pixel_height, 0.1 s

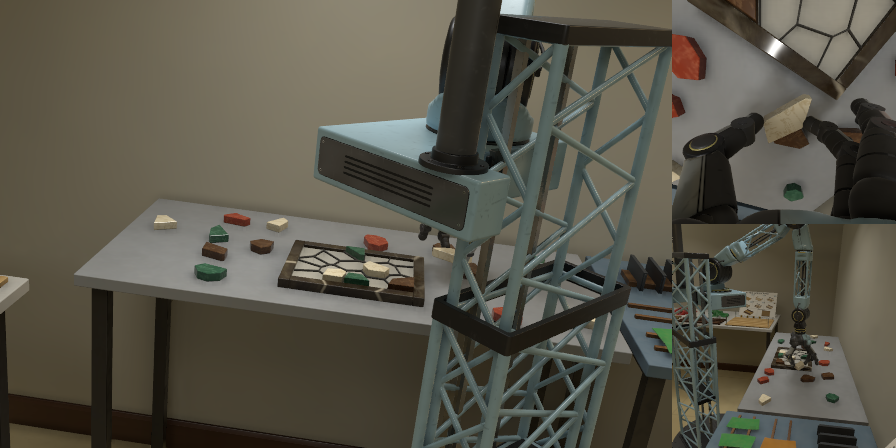R 339 600 1647, -1 100 4, -39 -4 92, 53, tips 0 -40 176, 30 96 176, 0 36 178, -30 95 177. Base. Camera 681, 3 33 94, 99 -11 0

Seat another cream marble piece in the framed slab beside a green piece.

R424243080500510500485t500508498i500499501m500488497r500500500 B500500500
